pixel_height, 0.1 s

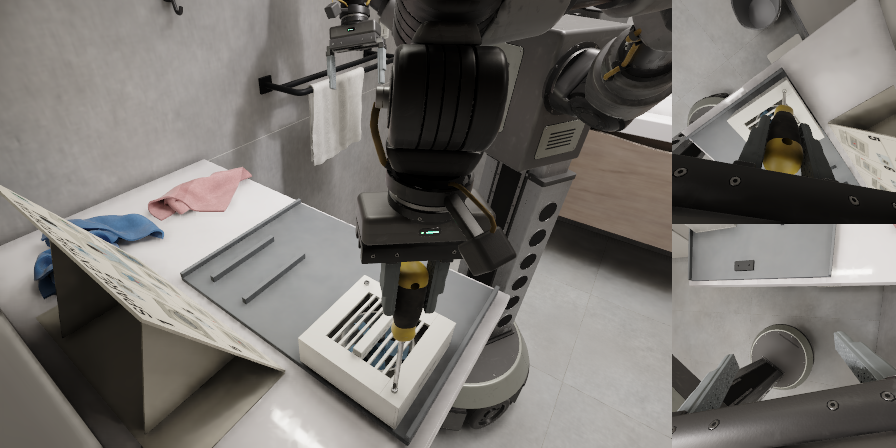R 48 254 918, 4 90 -43, -91 20 35, 110. L 75 297 274, 0 100 0, -100 0 -8, 31. Base. Camera 527, 0 59 81, 100 0 0

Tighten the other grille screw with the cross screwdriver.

R355080273 L402278240500473500490
